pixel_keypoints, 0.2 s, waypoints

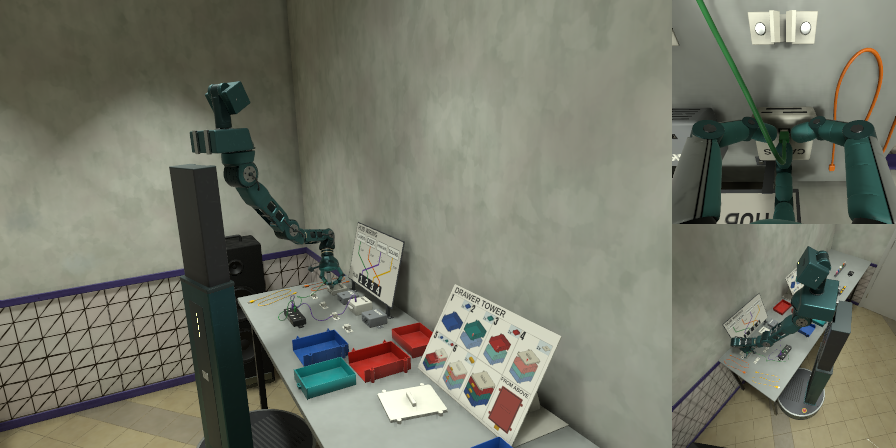R -13 298 2208, 19 94 28, 13 -30 94, 13, tips 0 -18 135, 15 9 135, -8 5 131. Base. Camera 825, -6 -97 -23

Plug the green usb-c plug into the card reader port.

R492557500496595497497588503t500500500i499500500m495503503 B500500500
